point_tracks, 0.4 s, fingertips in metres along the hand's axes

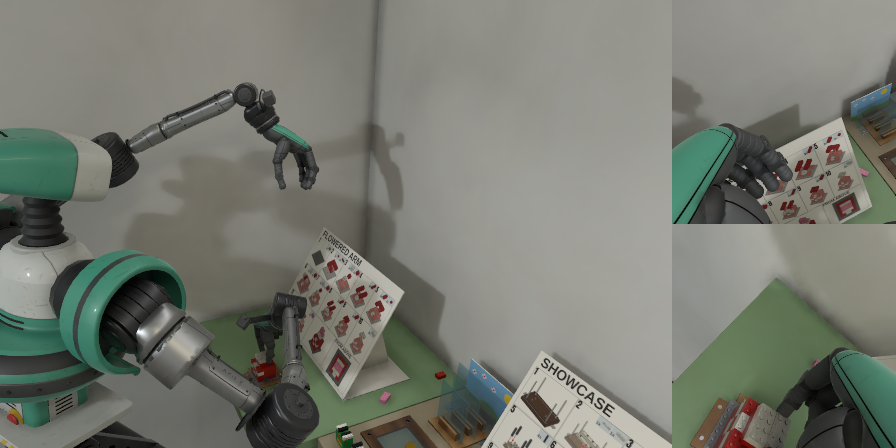R -176 321 1331, -5 91 40, -49 -37 79, 16, tips 15 25 124, 15 66 126, 7 45 63, -10 43 56, -22 42 51. L -92 -91 1203, 2 100 4, -91 3 -42, 45, tips 15 -17 124, 21 -77 125, 4 -77 125, -13 -77 122, -28 -80 109. Base. Camera 878, 3 -92 -38
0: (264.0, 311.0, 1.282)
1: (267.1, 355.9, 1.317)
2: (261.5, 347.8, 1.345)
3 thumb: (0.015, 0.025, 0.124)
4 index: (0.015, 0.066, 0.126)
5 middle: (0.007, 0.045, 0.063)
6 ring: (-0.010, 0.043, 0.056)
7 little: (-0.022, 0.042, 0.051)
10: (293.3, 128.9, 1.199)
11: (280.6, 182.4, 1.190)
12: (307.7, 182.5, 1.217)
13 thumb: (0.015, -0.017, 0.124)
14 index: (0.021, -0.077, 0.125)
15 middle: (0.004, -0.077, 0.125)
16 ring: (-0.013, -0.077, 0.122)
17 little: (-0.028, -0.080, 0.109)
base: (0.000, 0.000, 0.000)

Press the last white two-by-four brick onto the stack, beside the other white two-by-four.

0: (263.8, 311.0, 1.285)
1: (265.7, 354.3, 1.324)
2: (262.4, 349.5, 1.341)
3 thumb: (0.015, 0.028, 0.123)
4 index: (0.015, 0.062, 0.125)
10: (293.4, 128.9, 1.199)
11: (280.7, 182.4, 1.189)
12: (307.8, 182.5, 1.217)
14 index: (0.021, -0.078, 0.125)
17 little: (-0.028, -0.079, 0.109)
